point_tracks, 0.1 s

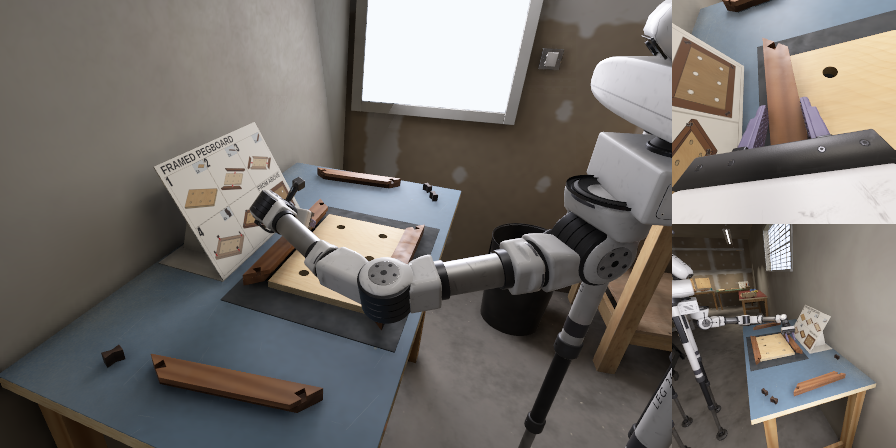R -90 -6 1165, 28 14 95, 93 19 -31, 44. Base. Camera 1407, 3 -88 -48
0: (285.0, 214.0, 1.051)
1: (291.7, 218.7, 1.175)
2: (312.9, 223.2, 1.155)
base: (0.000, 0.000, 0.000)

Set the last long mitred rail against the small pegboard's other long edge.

0: (286.0, 216.9, 1.054)
1: (294.3, 221.9, 1.176)
2: (312.1, 225.9, 1.159)
